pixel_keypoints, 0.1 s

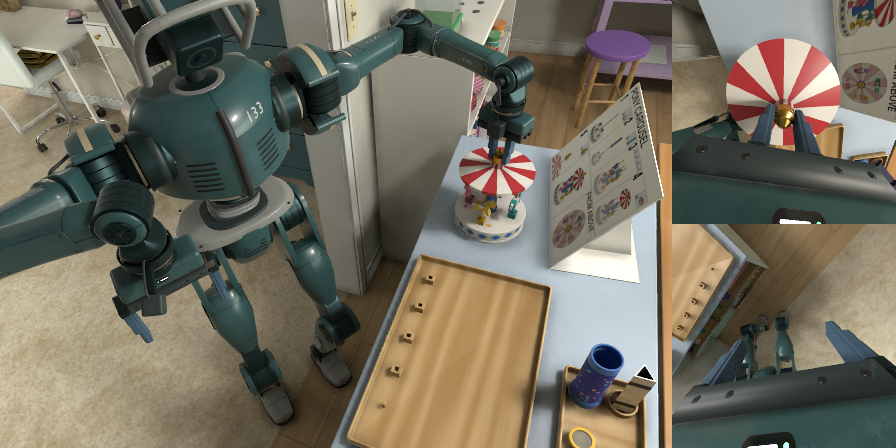R -225 131 701, 11 69 72, -84 45 -30, 110. L 383 -160 1107, 11 69 72, 67 48 -57, 26. Base. Camera 940, -11 -69 -72

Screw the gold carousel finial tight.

R318553500 L668331500664400505658394494 B500500500
